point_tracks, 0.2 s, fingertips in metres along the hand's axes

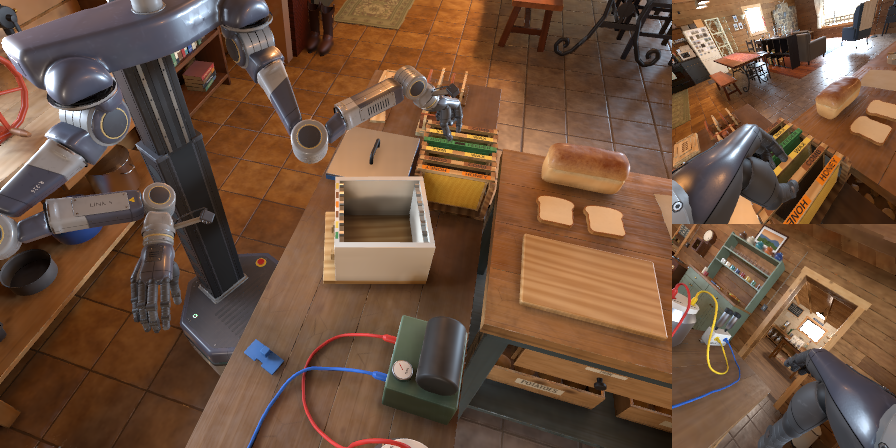R -338 178 875, 9 96 25, 11 24 -96, 96, tips 15 -12 123, 21 106 124, 4 106 125, -13 107 122, -28 104 102. L 343 -267 1250, 34 77 54, -65 60 -46, 17, tips 15 -25 124, 15 -69 125, 6 -43 74, -10 -40 66, -21 -39 60. Base. Camera 1065, -1 -65 -76
0: (158.1, 254.4, 0.845)
1: (176.3, 298.5, 0.931)
2: (161.5, 323.3, 0.819)
3 thumb: (0.015, -0.012, 0.123)
4 index: (0.021, 0.106, 0.124)
5 middle: (0.004, 0.106, 0.125)
6 ring: (-0.013, 0.107, 0.122)
7 little: (-0.028, 0.104, 0.102)
10: (444.7, 92.7, 1.186)
11: (449.5, 134.5, 1.242)
12: (456.2, 128.1, 1.258)
13 thumb: (0.015, -0.025, 0.124)
14 index: (0.015, -0.069, 0.125)
15 middle: (0.006, -0.043, 0.074)
16 ring: (-0.010, -0.040, 0.066)
17 little: (-0.021, -0.039, 0.060)
base: (0.000, 0.000, 0.000)

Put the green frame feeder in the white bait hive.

0: (158.2, 254.4, 0.845)
1: (176.3, 298.5, 0.930)
2: (161.5, 323.4, 0.819)
10: (447.1, 92.5, 1.231)
11: (455.7, 131.5, 1.287)
12: (460.1, 124.1, 1.308)
13 thumb: (0.015, -0.023, 0.125)
14 index: (0.015, -0.070, 0.126)
15 middle: (0.006, -0.043, 0.075)
17 little: (-0.021, -0.039, 0.059)
